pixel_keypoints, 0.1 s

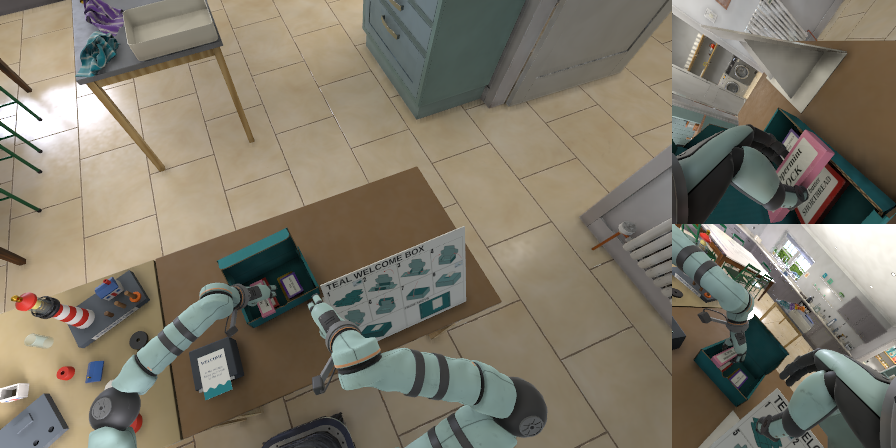R -28 209 733, -3 34 94, -50 -82 28, 52, tips 13 7 104, 17 72 105, 3 72 105. L -216 219 1003, -12 33 94, -89 38 -25, 36, tips 13 -14 104, 18 -62 105, 3 -63 106. Base. Camera 1878, -4 -45 -89

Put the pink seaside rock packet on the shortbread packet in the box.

R486635500t500500500i500500500m500500500 L422598504419611506432602502t500494499i500504499m500502499 B500500500
